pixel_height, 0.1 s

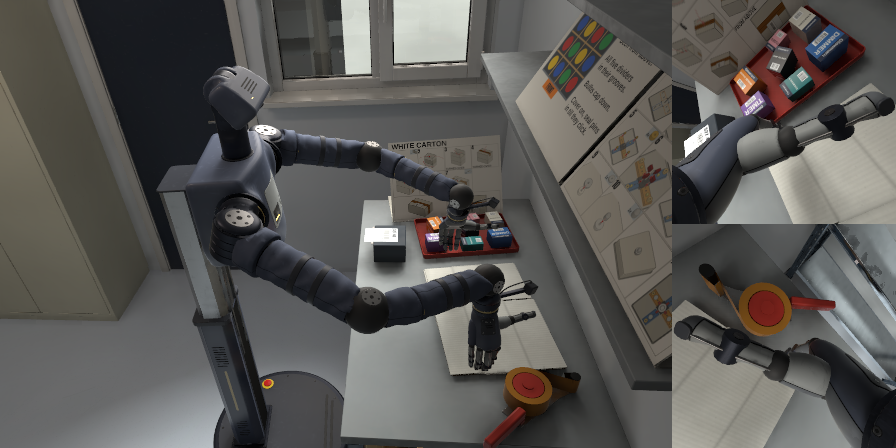R 302 991 852, -1 86 51, 1 51 -86, 86, tips 122 4 33, 21 104 125, 4 106 125, -13 107 121, -29 103 103. L 314 994 1225, -1 92 -39, 2 -39 -92, 88, tips 122 -4 33, 21 -106 124, 4 -107 125, -13 -107 122, -29 -103 103. Base. Camera 1095, -4 57 82, 100 8 0

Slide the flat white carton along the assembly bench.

R485349070499500499501t500500500i501501499m500500500r500500500l501502499 L459260062505499499501t500500501m500500500l501499499 B500500500
